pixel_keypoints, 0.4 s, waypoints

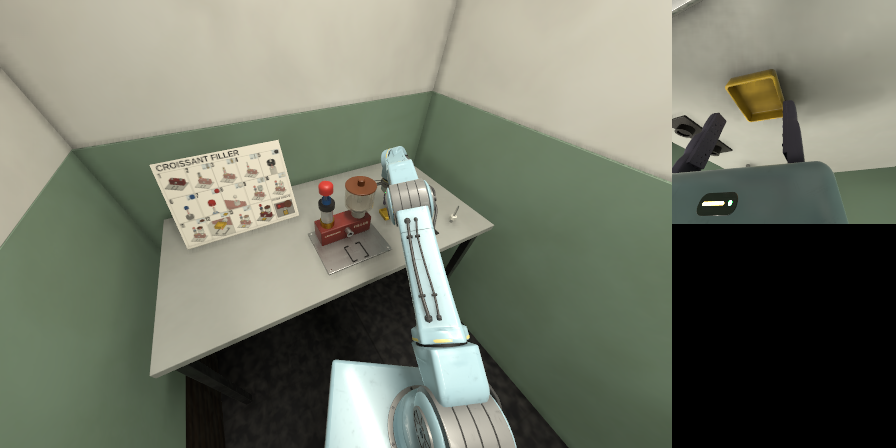R 207 -89 936, 0 71 71, -33 -67 67, 72. Base. Head 5 45. Camera 646, 0 -70 -71

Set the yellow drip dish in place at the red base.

R553438519552482522544465512 B500500500 E500500
